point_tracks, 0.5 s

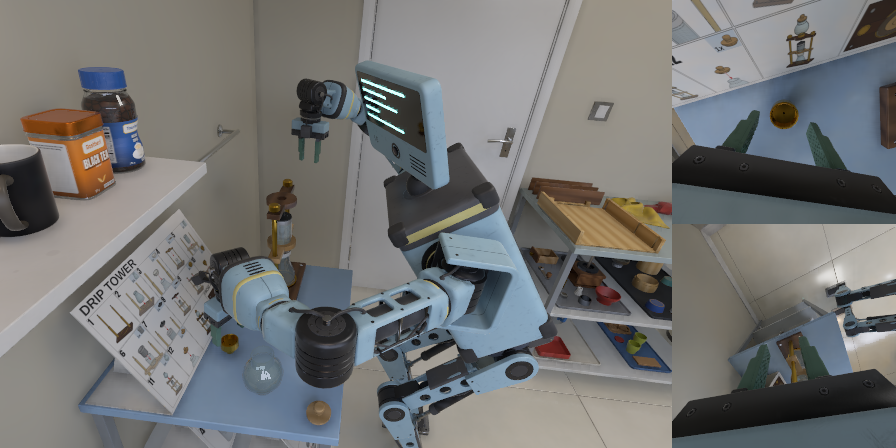R -89 -220 1222, -7 87 49, 95 21 -23, 41. L -261 262 904, -17 83 53, 56 -37 75, 66. Base. Camera 754, 7 -87 -48
0: (309.6, 120.1, 1.163)
1: (299.6, 155.0, 1.229)
2: (316.9, 158.1, 1.215)
10: (229.2, 294.5, 0.840)
11: (241.5, 320.2, 0.936)
12: (214.2, 340.8, 0.871)
base: (0.000, 0.000, 0.000)

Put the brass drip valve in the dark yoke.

0: (309.6, 120.1, 1.163)
1: (299.5, 155.0, 1.229)
2: (316.9, 158.1, 1.215)
10: (229.0, 305.4, 0.858)
11: (241.2, 329.5, 0.954)
12: (214.4, 350.4, 0.889)
